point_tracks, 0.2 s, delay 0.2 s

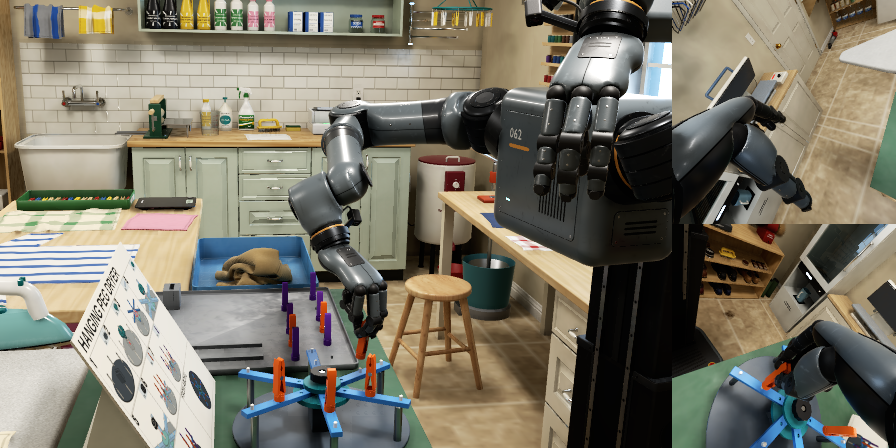R 43 166 1211, -1 97 25, 66 19 -73, 0, tips 16 41 122, 25 61 125, 6 53 122, -14 43 56. L 225 -50 728, -1 97 25, 47 -21 86, 96, tips 17 13 122, 29 -106 123, 6 -107 125, -18 -107 121. Base. Camera 605, 2 -97 -24
0: (363.0, 254.7, 1.181)
1: (357.4, 324.4, 1.218)
2: (365.9, 328.0, 1.204)
3: (0.016, 0.041, 0.122)
4: (0.025, 0.061, 0.125)
5: (0.006, 0.053, 0.122)
6: (-0.014, 0.043, 0.056)
10: (579.8, 43.9, 0.698)
11: (579.6, 163.0, 0.777)
12: (555.2, 181.4, 0.678)
13: (0.017, 0.013, 0.122)
14: (0.029, -0.106, 0.123)
15: (0.006, -0.107, 0.125)
16: (-0.018, -0.107, 0.121)
base: (0.000, 0.000, 0.000)

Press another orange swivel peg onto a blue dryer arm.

0: (363.3, 257.4, 1.180)
1: (357.2, 327.4, 1.216)
2: (365.6, 331.0, 1.202)
3: (0.022, 0.056, 0.117)
4: (0.023, 0.043, 0.118)
5: (0.006, 0.052, 0.122)
6: (-0.013, 0.043, 0.056)
10: (579.7, 43.4, 0.699)
11: (579.5, 162.4, 0.778)
12: (555.0, 180.7, 0.679)
